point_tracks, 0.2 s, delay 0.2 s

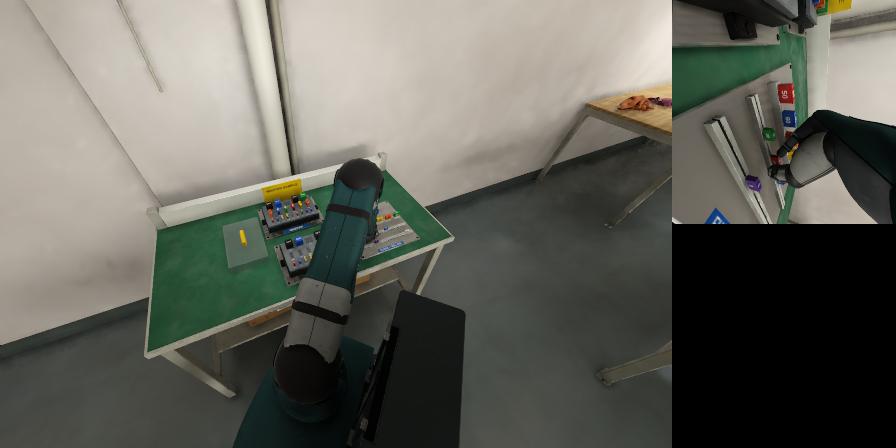R 168 31 1065, 61 33 72, -40 -66 64, 6, tips 15 32 125, 16 61 126, 6 44 74. Base. Head -68 46. Camera 1618, 0 -69 -72
0: (359.1, 220.8, 0.979)
1: (375.9, 232.2, 1.057)
2: (372.9, 228.1, 1.074)
3: (0.015, 0.032, 0.125)
4: (0.016, 0.061, 0.126)
5: (0.006, 0.044, 0.074)
base: (0.000, 0.000, 0.000)
head: (-1.184, 0.804)

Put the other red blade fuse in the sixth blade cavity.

0: (359.0, 220.8, 0.979)
1: (375.5, 231.8, 1.059)
2: (373.2, 228.6, 1.072)
3: (0.015, 0.041, 0.125)
4: (0.017, 0.052, 0.126)
head: (-1.182, 0.804)
